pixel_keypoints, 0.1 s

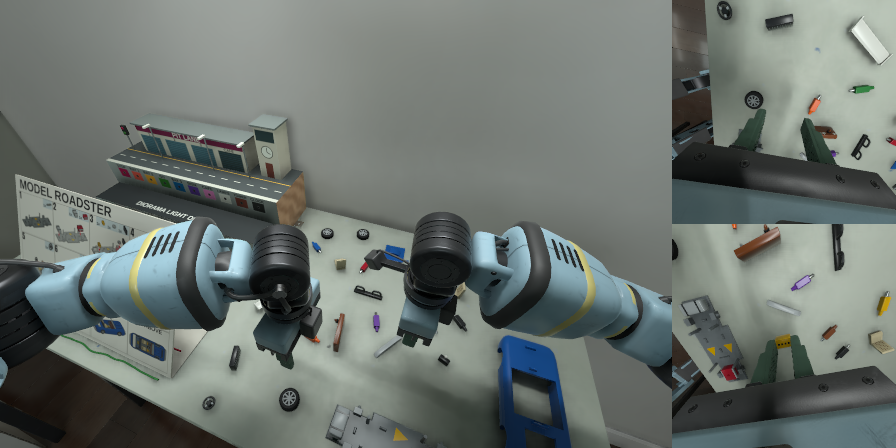R 128 183 509, 0 73 68, 38 -63 68, 20. L -67 201 499, 0 74 67, 38 -62 69, 50. Base. Head 0 42. Camera 574, 0 -74 -67

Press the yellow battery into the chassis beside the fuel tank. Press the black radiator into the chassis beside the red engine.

R568641432554708455558690431 L433580561453618550433669555
